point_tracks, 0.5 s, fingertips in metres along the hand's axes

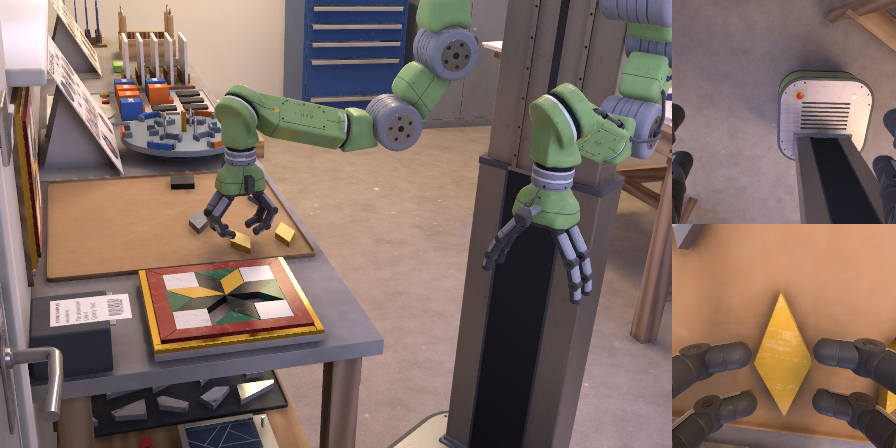R -189 19 1574, -5 92 39, 87 -16 47, 35, tips 18 -26 130, 18 25 131, -18 26 131, -18 -26 131. L 308 79 1225, -5 92 40, -76 -29 58, 126, tips 18 74 147, 18 -74 147, -18 -74 147, -18 74 147. Base. Camera 682, 5 -92 -40
0: (239.5, 175.6, 1.527)
1: (226.6, 235.0, 1.561)
2: (252.4, 230.4, 1.587)
3 thumb: (0.018, -0.026, 0.130)
4 index: (0.018, 0.025, 0.131)
5 middle: (-0.018, 0.026, 0.131)
6 ring: (-0.018, -0.026, 0.131)
10: (546.9, 201.9, 1.177)
11: (493.6, 258.9, 1.268)
12: (579.4, 290.3, 1.183)
13 thumb: (0.018, 0.074, 0.147)
14 index: (0.018, -0.074, 0.147)
15 middle: (-0.018, -0.074, 0.147)
16 ring: (-0.018, 0.074, 0.147)
base: (0.000, 0.000, 0.000)

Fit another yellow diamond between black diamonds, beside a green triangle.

0: (239.4, 182.5, 1.533)
1: (226.7, 241.4, 1.567)
2: (252.2, 236.8, 1.593)
10: (547.1, 201.9, 1.177)
11: (493.7, 258.8, 1.268)
12: (579.4, 290.3, 1.183)
